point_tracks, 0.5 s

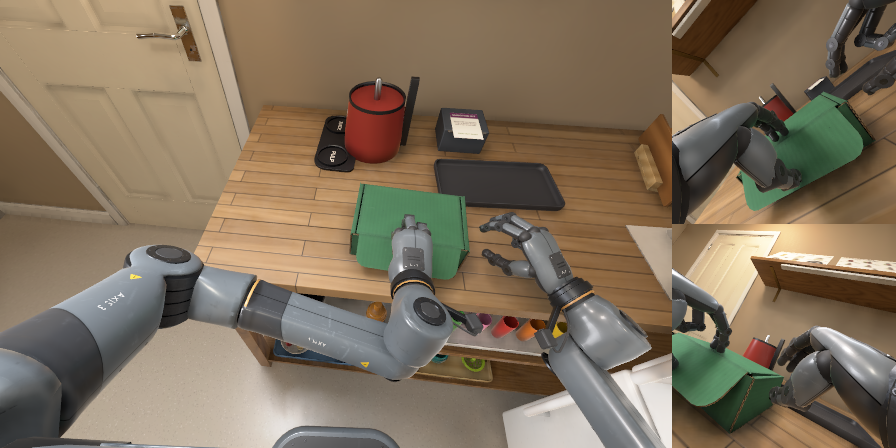R 295 33 606, -46 -19 87, -9 -96 -25, 35, tips 17 21 124, 26 72 125, 6 73 125, -13 40 66. L 144 52 620, 4 8 100, -9 99 -8, 57, tips 17 -12 123, 27 -85 125, 6 -87 124, -13 -40 66. Base. Head 2 52. Camera 592, 0 -62 -79
0: (555.6, 257.9, 0.501)
1: (488.6, 253.7, 0.613)
2: (489.5, 226.5, 0.599)
3: (0.017, 0.021, 0.124)
4: (0.026, 0.072, 0.125)
5: (0.006, 0.073, 0.125)
6: (-0.013, 0.040, 0.066)
10: (422.7, 249.4, 0.501)
11: (407.1, 269.2, 0.617)
12: (410.0, 230.0, 0.624)
13: (0.017, -0.012, 0.123)
14: (0.027, -0.085, 0.125)
15: (0.006, -0.087, 0.124)
16: (-0.013, -0.040, 0.066)
base: (0.000, 0.000, 0.000)
head: (0.034, 0.909)

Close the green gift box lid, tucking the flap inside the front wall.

0: (560.6, 255.8, 0.499)
1: (492.4, 251.8, 0.610)
2: (493.4, 224.7, 0.596)
6: (-0.013, 0.041, 0.066)
10: (421.1, 251.9, 0.512)
11: (406.1, 268.3, 0.628)
12: (408.4, 237.5, 0.635)
13: (0.017, -0.019, 0.123)
14: (0.027, -0.081, 0.125)
15: (0.006, -0.083, 0.124)
16: (-0.013, -0.040, 0.063)
